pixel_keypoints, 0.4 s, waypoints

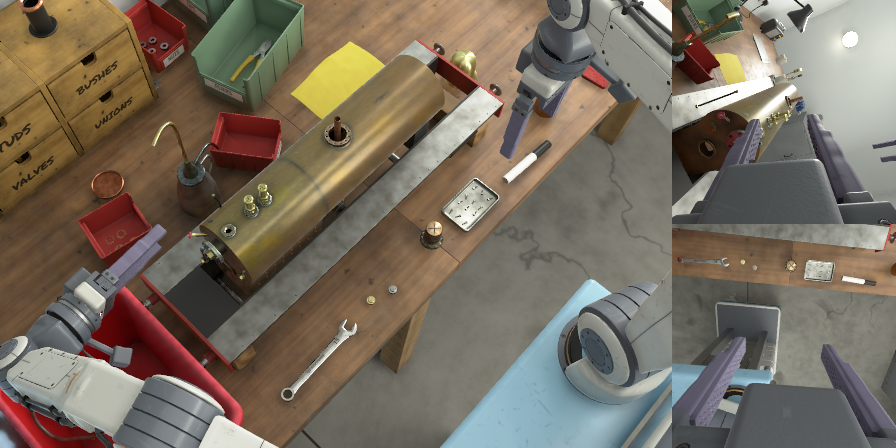R 252 -125 952, 0 44 90, 70 -64 32, 80. L -262 26 1055, 56 -65 52, 33 -40 -85, 49. Camera 1317, 0 -44 -90

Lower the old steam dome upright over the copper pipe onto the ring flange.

R687316594647422586689361582 L258612500
